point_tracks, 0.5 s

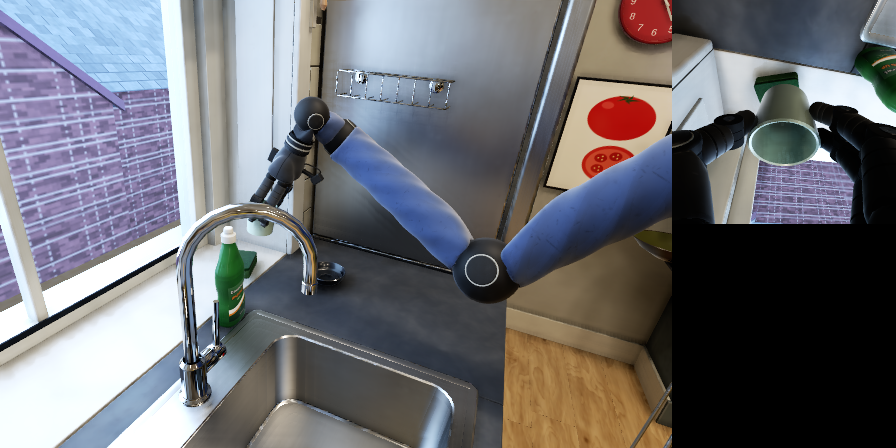R -169 -31 963, -45 77 45, -27 37 -89, 57, tips 0 -41 177, 15 35 178, -15 43 178. Camera 570, 8 -91 -41
0: (285.1, 169.6, 0.909)
1: (272.6, 205.2, 0.998)
2: (259.1, 215.8, 0.929)
3: (0.000, -0.041, 0.177)
4: (0.015, 0.035, 0.178)
5: (-0.015, 0.043, 0.178)

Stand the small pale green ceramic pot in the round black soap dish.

0: (332.6, 184.9, 0.926)
1: (320.5, 220.3, 1.013)
2: (309.6, 229.0, 0.960)
3: (0.000, -0.027, 0.174)
4: (0.015, 0.031, 0.177)
5: (-0.015, 0.026, 0.175)
